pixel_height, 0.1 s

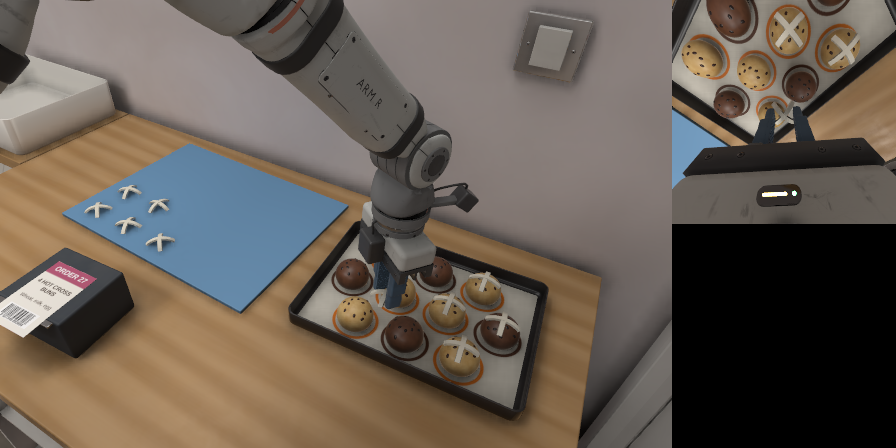R 89 472 440, -1 100 0, 38 0 -93, 25. Base. Camera 558, 2 63 78, 100 -4 0

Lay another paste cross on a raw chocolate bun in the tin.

R406302081499508500497
